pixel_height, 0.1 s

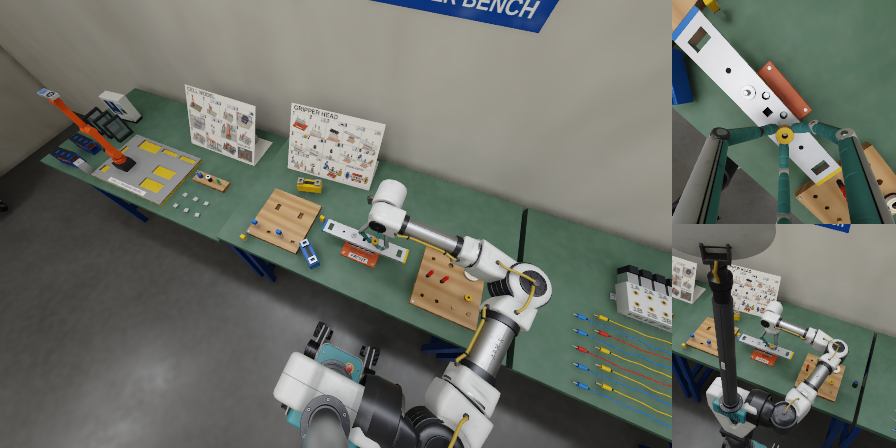R 143 855 379, 0 100 -1, 100 0 -10, 22, tips 0 -16 199, 16 9 199, -15 9 199. Base. Camera 973, 0 88 47, 100 0 0

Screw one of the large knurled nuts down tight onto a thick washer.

R374241119500500500505t500498500i503501500m497501500 B500500500
